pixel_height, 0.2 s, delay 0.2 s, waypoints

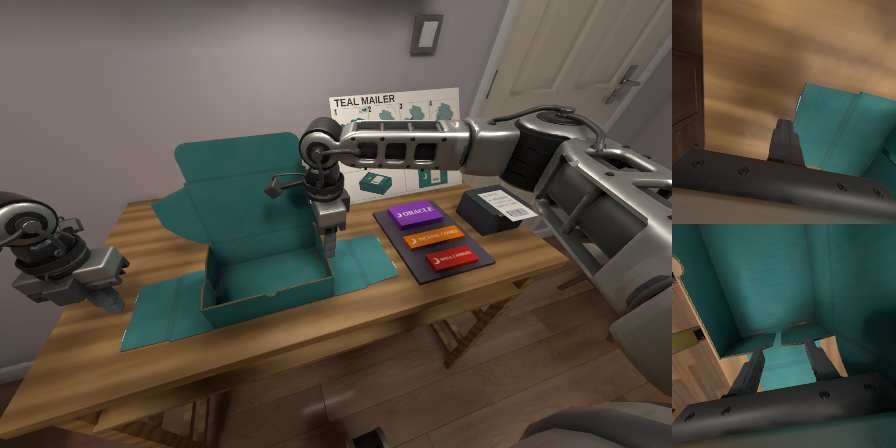R -23 352 349, -2 100 1, -31 -2 95, 56. L -408 402 230, 1 100 0, 95 -1 31, 0. Base. Head -17 41. Camera 434, 0 66 75, 100 0 0

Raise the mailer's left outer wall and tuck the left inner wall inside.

R325243072499500499501 L118309020500500500500 B500500500 E501500
